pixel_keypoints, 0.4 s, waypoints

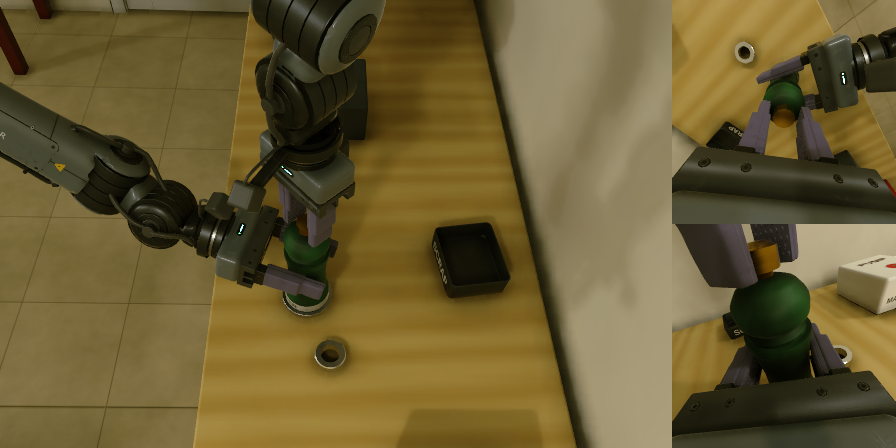R -19 55 766, 95 32 2, -25 78 -57, 54. L -33 -3 695, -3 58 81, -67 -61 41, 34. Base. Camera 1589, 4 -58 -81

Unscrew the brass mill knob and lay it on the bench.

R394518501490534498477595505 L470388499474466506466522494 B500500500
